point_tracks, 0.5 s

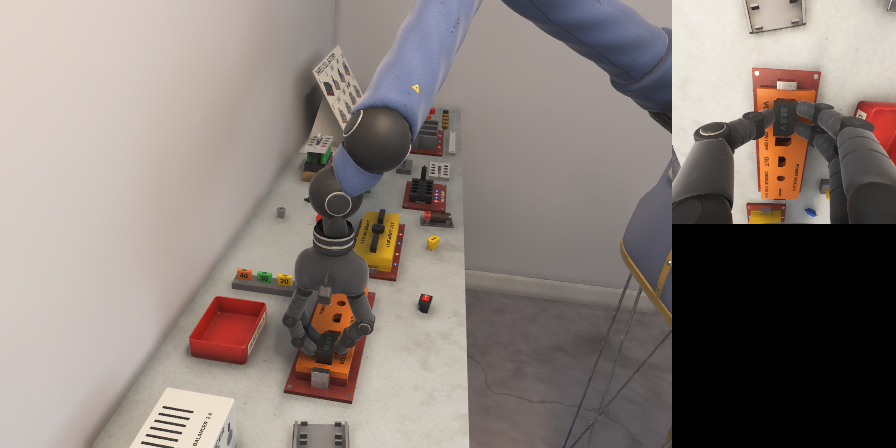R -13 188 923, -5 88 47, -98 -14 14, 25, tips 0 -23 176, 15 24 178, -15 25 178. Base. Camera 670, 4 -88 -47
0: (330.2, 277.7, 0.866)
1: (340.3, 342.2, 0.919)
2: (313.1, 337.6, 0.926)
3: (0.000, -0.023, 0.176)
4: (0.015, 0.024, 0.178)
5: (-0.015, 0.025, 0.178)
base: (0.000, 0.000, 0.000)

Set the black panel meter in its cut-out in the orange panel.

0: (330.2, 282.6, 0.870)
1: (335.8, 345.7, 0.925)
2: (317.4, 342.6, 0.929)
3: (0.000, -0.001, 0.166)
4: (0.015, 0.005, 0.171)
5: (-0.015, 0.006, 0.172)
